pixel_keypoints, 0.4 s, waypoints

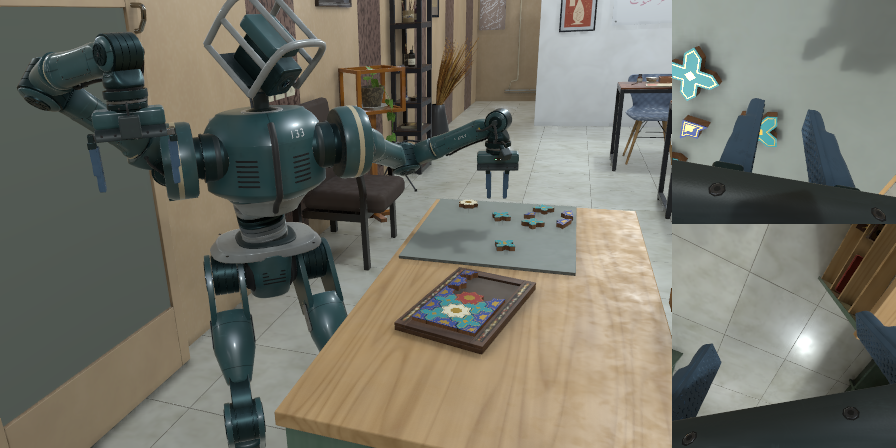R -335 -75 983, 5 94 32, 95 -15 28, 110. L 460 -86 1646, 7 95 32, -97 -2 25, 32. Base. Camera 1384, -5 -94 -32

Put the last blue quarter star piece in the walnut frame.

R293327500 L662382541651442539669441541 B500500500
